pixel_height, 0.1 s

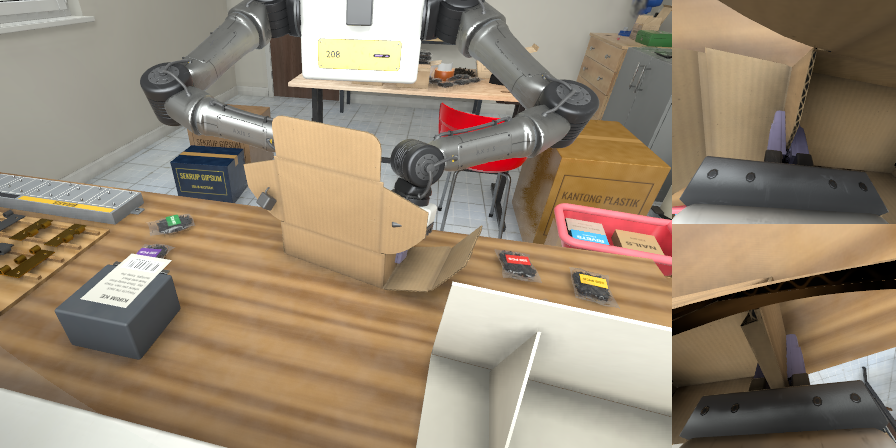R -63 443 697, -3 100 2, -88 -4 48, 10. L 120 443 592, -13 97 -22, -88 -1 48, 3. Base. Camera 480, 0 54 84, 100 -1 0

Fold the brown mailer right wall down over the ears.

R305222037500500500499 L398254031499500499497 B500500500
